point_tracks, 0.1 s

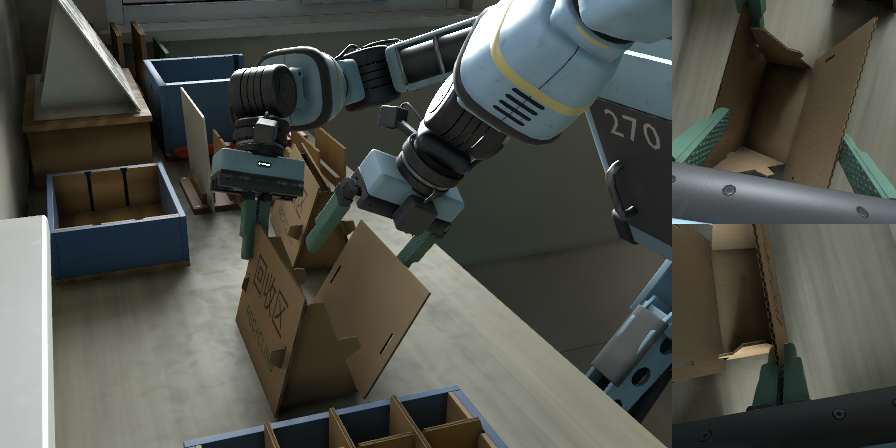R -105 33 954, -5 98 -18, -91 -11 -39, 2. L 27 32 858, -51 68 53, 84 26 48, 107. Camera 1268, 0 -92 -40
0: (258.0, 157.2, 0.975)
1: (260.1, 250.1, 0.958)
2: (243.3, 248.3, 0.950)
10: (418.9, 176.3, 0.795)
11: (402.9, 264.3, 0.888)
12: (311.0, 237.4, 0.828)

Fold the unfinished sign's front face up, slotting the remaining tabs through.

0: (257.5, 161.2, 0.976)
1: (260.1, 254.1, 0.960)
2: (244.7, 252.7, 0.952)
10: (384.6, 173.0, 0.776)
11: (384.6, 261.0, 0.872)
12: (284.3, 243.4, 0.818)
